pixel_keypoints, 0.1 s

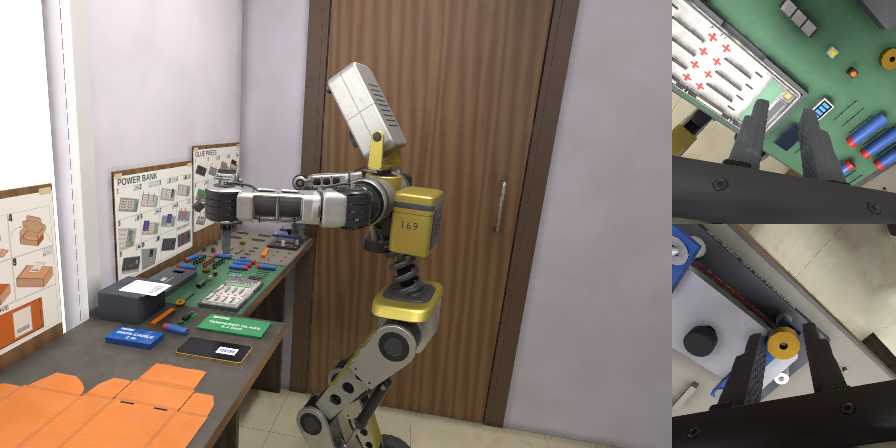R -158 34 1799, -7 97 23, 71 21 -68, 32. L -332 73 1321, -7 97 22, -31 -24 92, 27. Base. Camera 515, 7 -97 -23

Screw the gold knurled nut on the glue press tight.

R462468500455509494467512506 L391477500
